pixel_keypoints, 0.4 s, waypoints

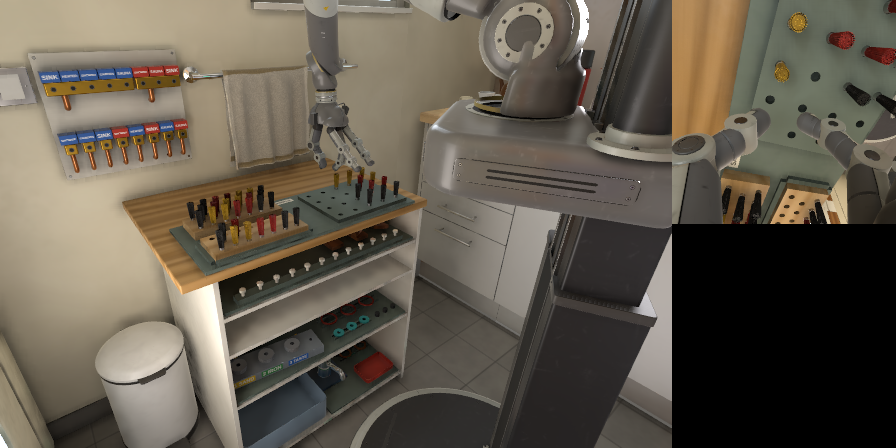R -20 -183 1178, 4 91 42, 79 23 -57, 25, tips 0 -25 176, 30 124 157, 0 23 178, -30 122 159. Base. Camera 485, 1 -89 -45

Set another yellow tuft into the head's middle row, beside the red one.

R498351530493407531506412527t500500500i500500500m500500500r500503497 B500500500
